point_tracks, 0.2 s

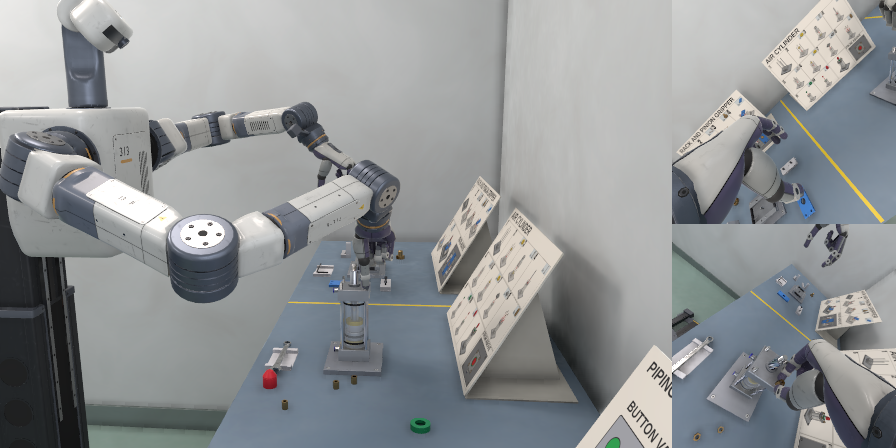R 56 107 1166, 1 98 19, 8 -19 98, 0, tips 14 37 124, 17 57 125, 7 45 62, -10 43 56, -22 42 51. L 8 -69 1539, 1 98 20, -97 -4 26, 72, tips 15 -4 124, 23 -90 126, 6 -90 125, -10 -40 66, -21 -39 59. Base. Camera 517, -1 -98 -20
0: (364.6, 217.5, 1.143)
1: (364.2, 280.7, 1.157)
2: (364.5, 277.8, 1.176)
3: (0.014, 0.037, 0.124)
4: (0.017, 0.057, 0.125)
5: (0.007, 0.045, 0.062)
6: (-0.010, 0.043, 0.056)
7: (-0.022, 0.042, 0.051)
10: (337.6, 147.8, 1.515)
11: (320.7, 195.1, 1.551)
12: (355.9, 196.2, 1.528)
13: (0.015, -0.004, 0.124)
14: (0.023, -0.090, 0.126)
15: (0.006, -0.090, 0.125)
16: (-0.010, -0.040, 0.066)
17: (-0.021, -0.039, 0.059)
base: (0.000, 0.000, 0.000)

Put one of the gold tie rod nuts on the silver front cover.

0: (364.0, 218.0, 1.144)
1: (361.4, 281.0, 1.159)
2: (366.5, 278.4, 1.175)
3: (0.018, 0.049, 0.120)
4: (0.018, 0.046, 0.122)
5: (0.007, 0.044, 0.063)
10: (337.4, 147.7, 1.515)
11: (320.6, 195.0, 1.551)
12: (355.7, 196.1, 1.527)
15: (0.006, -0.091, 0.125)
17: (-0.021, -0.039, 0.058)
